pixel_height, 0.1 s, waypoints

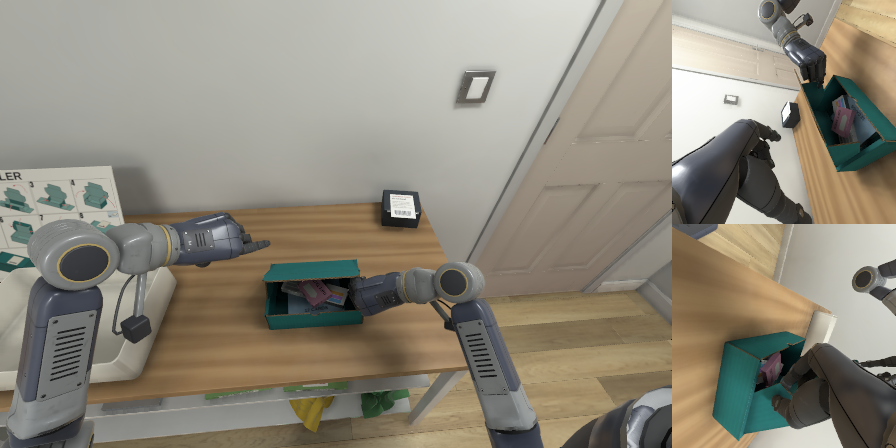R 51 542 357, -35 55 76, -81 24 -54, 0, tips 16 36 123, 17 50 125, 6 45 63, -10 43 56, -22 41 51. L -191 400 343, -5 79 61, -97 11 -22, 72, tips 15 12 123, 15 -106 124, 6 -44 74, -10 -40 66, -21 -39 60. Base. Camera 653, 0 69 72, 100 0 0

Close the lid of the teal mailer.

R357287108499499500500t497520492i504477488m500499501r500499500l501498501 L244245259493486493501t500500500i500500500m500500499r500500500 B500500500
